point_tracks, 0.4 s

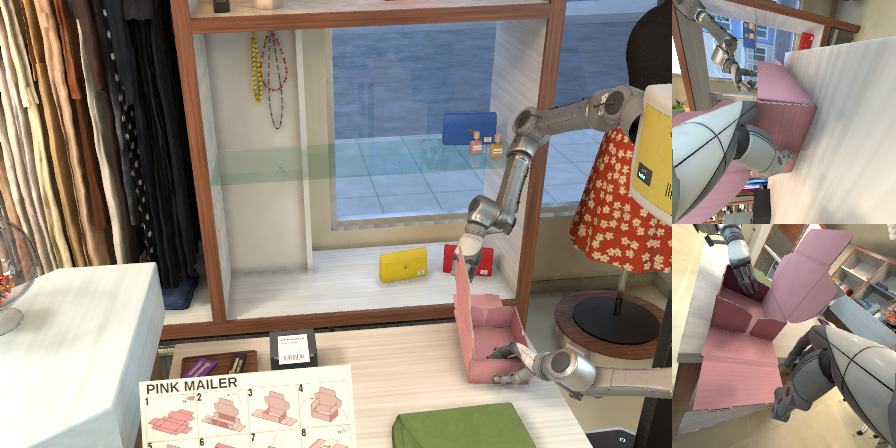R 387 179 1958, -6 95 31, -54 23 -81, 20, tips 16 25 122, 17 76 124, 7 48 81, -11 43 72. L 398 382 1645, -69 56 46, -7 57 -81, 3, tips 19 -49 130, 24 -68 134, 7 -69 134, -11 -70 131. Base. Camera 1118, -3 -89 -45
0: (470.5, 245.5, 1.921)
1: (468.0, 281.4, 1.974)
2: (462.9, 285.6, 1.941)
3: (0.016, 0.025, 0.122)
4: (0.017, 0.076, 0.124)
5: (0.007, 0.048, 0.081)
6: (-0.011, 0.043, 0.072)
10: (534.5, 353.6, 1.590)
11: (495.1, 379.8, 1.636)
12: (494.0, 372.6, 1.655)
13: (0.019, -0.049, 0.130)
14: (0.024, -0.068, 0.134)
15: (0.007, -0.069, 0.134)
16: (-0.011, -0.070, 0.131)
base: (0.000, 0.000, 0.000)

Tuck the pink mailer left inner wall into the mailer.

0: (468.8, 253.7, 1.949)
1: (465.9, 289.2, 2.001)
2: (460.5, 293.0, 1.969)
3: (0.015, 0.025, 0.122)
4: (0.017, 0.075, 0.124)
5: (0.007, 0.047, 0.080)
6: (-0.011, 0.044, 0.072)
10: (536.4, 359.8, 1.601)
11: (494.3, 382.4, 1.644)
12: (493.5, 376.4, 1.660)
13: (0.022, -0.078, 0.114)
14: (0.022, -0.051, 0.128)
15: (0.006, -0.059, 0.131)
16: (-0.011, -0.064, 0.129)
